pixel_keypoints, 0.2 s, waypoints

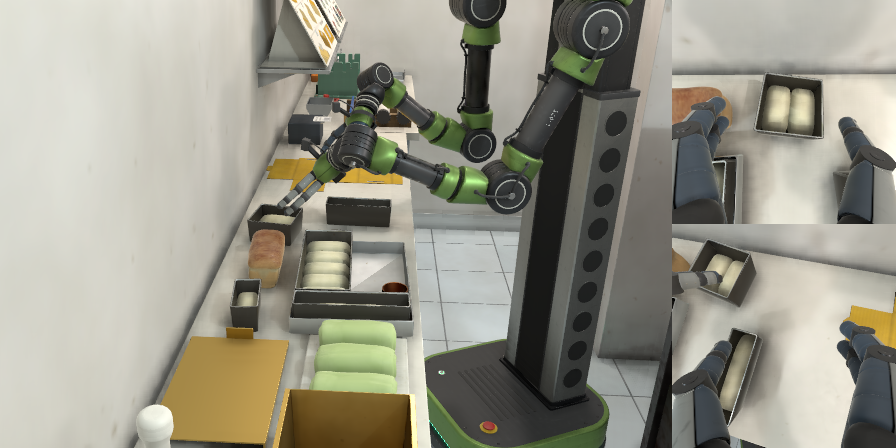R -4 -170 1827, -56 81 19, -25 -39 89, 119, tips 0 -69 146, 12 68 147, -12 68 147. L -99 -66 1658, -71 57 41, 19 -40 90, 124, tips 0 71 145, 12 -70 146, -12 -70 146. Base. Camera 726, 1 -91 -41

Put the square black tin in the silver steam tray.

R523342509502412511493387511t500499500i500500500m500500500 L486408508459438507443469512t500499500i500500500m500500500 B500500500
